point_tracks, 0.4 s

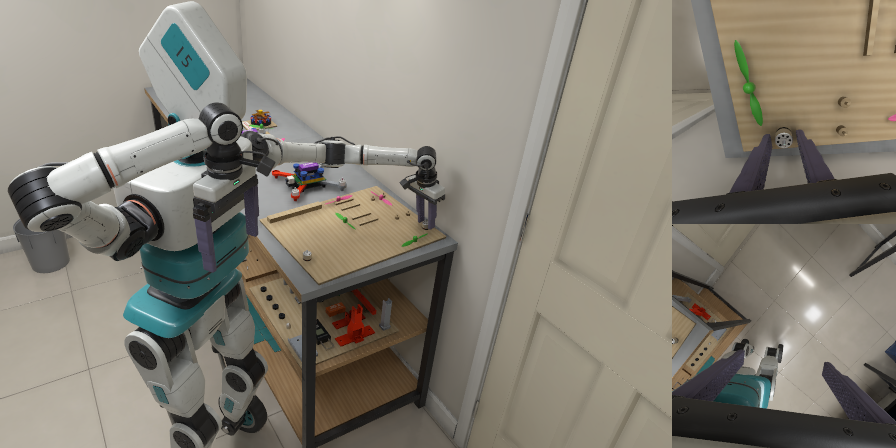R -207 45 1057, -3 84 54, -46 47 -75, 128. L 314 -8 1848, 10 78 62, -59 -45 67, 41. Base. Camera 1020, 3 -84 -54
0: (226.2, 192.9, 0.992)
1: (252.5, 227.7, 1.113)
2: (207.1, 265.2, 1.001)
10: (425.4, 192.7, 1.774)
11: (419.3, 216.9, 1.868)
12: (431.5, 224.8, 1.828)
base: (0.000, 0.000, 0.000)

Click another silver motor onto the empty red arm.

10: (425.4, 193.0, 1.774)
11: (423.4, 219.8, 1.855)
12: (427.6, 222.5, 1.841)
